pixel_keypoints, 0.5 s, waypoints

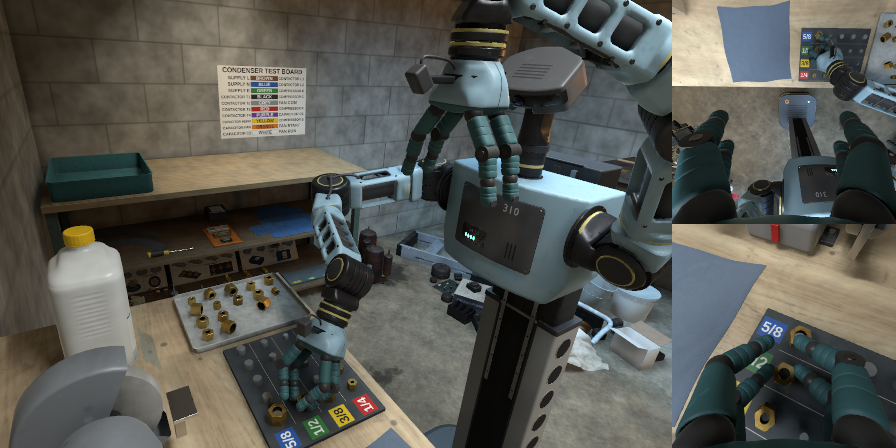R -62 292 678, -39 90 -21, -83 -25 50, 19, tips 19 -18 131, 19 17 131, -19 18 131, -19 -18 132. L 146 -57 492, -5 92 38, -52 -35 78, 112, tips 19 66 131, 19 -66 131, -19 -66 131, -19 66 131. Base. Camera 581, 5 -92 -38

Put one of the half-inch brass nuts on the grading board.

R490661504472771502453752505t500497500i500503500m500495499r500505497 B500500500
